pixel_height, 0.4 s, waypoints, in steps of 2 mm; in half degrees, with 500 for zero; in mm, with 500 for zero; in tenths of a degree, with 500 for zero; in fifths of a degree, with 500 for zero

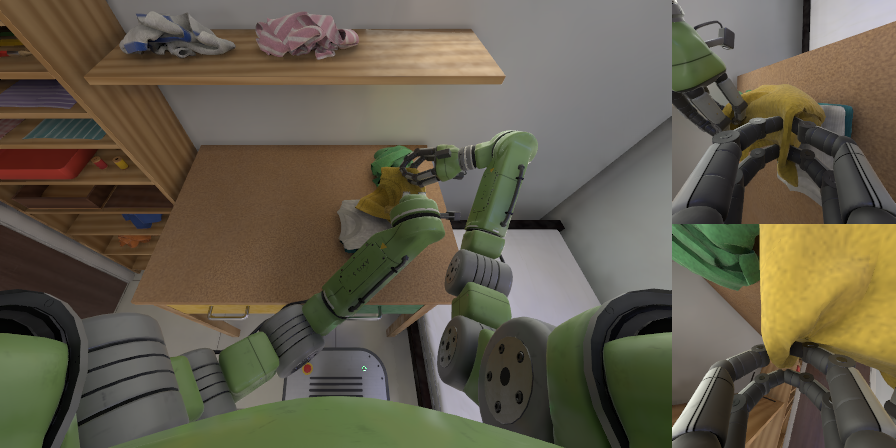R 205 518 517, -76 57 31, -16 30 -94, 1, tips 19 -10 145, 18 8 144, -18 5 143, -18 -5 142. L 205 527 380, 28 72 63, 0 66 -75, 0, tips 19 9 145, 18 -7 144, -18 -10 144, -18 7 143. Base. Head 0 57. Camera 1515, 0 84 54, 100 0 0

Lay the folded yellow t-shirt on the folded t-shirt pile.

R370191446460512477499t500521488i500472483m500474484r500526484 L375229443478489514499t500480489i500528483m500530482r500472483 B500500500
